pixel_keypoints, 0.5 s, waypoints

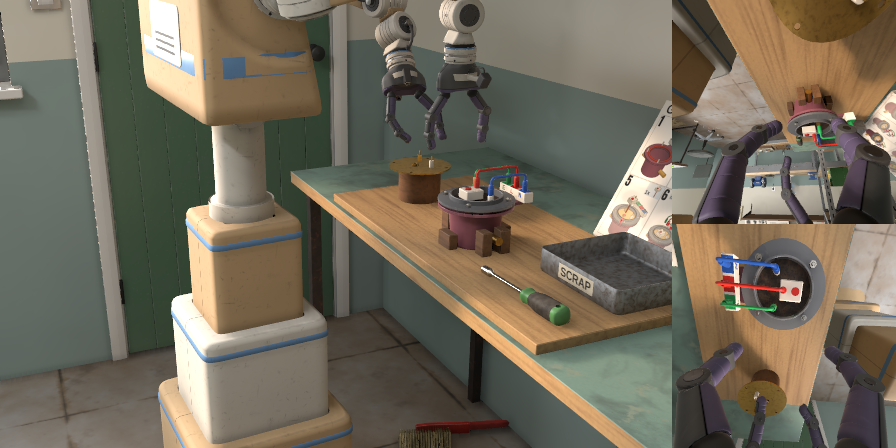R 234 -165 1582, 1 94 34, -90 16 -40, 97, tips 0 -57 146, 0 56 146. L 155 -183 1680, 12 96 -25, 98 -8 18, 57, tips 0 64 146, 0 -9 147. Base. Camera 591, -1 -94 -34

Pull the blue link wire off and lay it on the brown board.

R621279500644367499593377499t500500500i500500500 L566286499587366498561368501t500483499i500506500 B554442468
